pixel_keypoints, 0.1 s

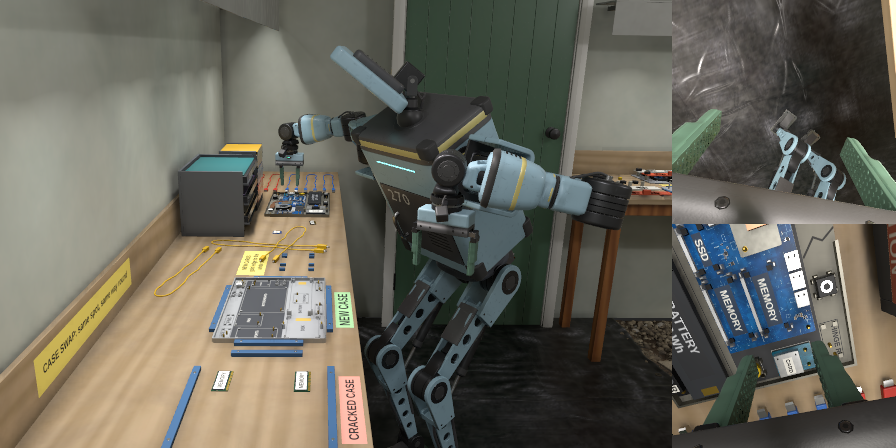R -188 -169 2436, -2 96 28, -100 -3 4, 50. L 229 85 1279, -1 96 28, -86 -15 48, 110. Base. Camera 591, 1 -96 -28

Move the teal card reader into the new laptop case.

R453396511462439512445438511 L609477500 B500500500
